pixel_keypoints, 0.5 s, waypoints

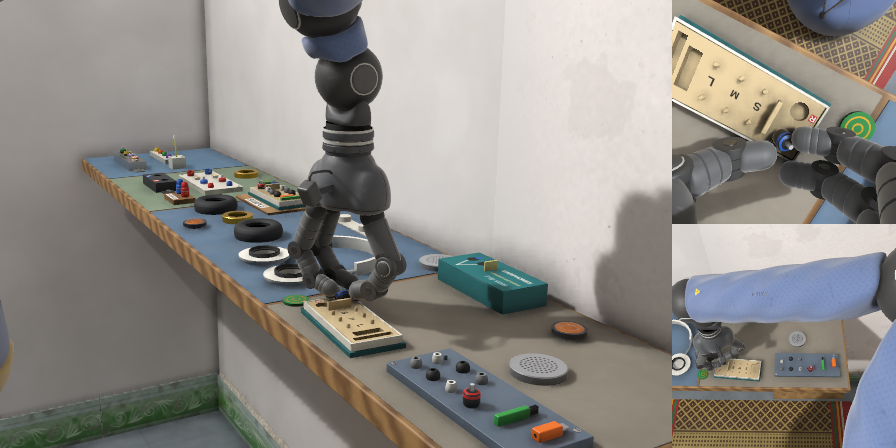R 14 86 984, 0 96 26, -77 -17 62, 6, tips 0 -18 159, 15 15 160, -15 7 158. Camera 361, 0 -97 -26

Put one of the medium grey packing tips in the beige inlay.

R511461500521608498500599502t500499500i500501500m500509501
